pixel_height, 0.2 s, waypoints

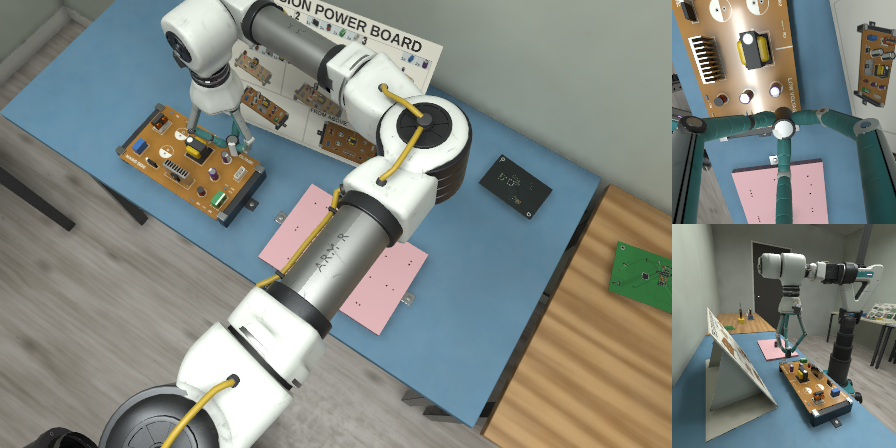R -172 854 477, 0 100 -2, 95 1 30, 19, tips 0 -16 198, 13 8 199, -14 8 199. Base. Camera 983, 3 94 34, 100 -3 0

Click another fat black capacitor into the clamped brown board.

R197121135501535501486t500512496i485491494m518489492 B500500500
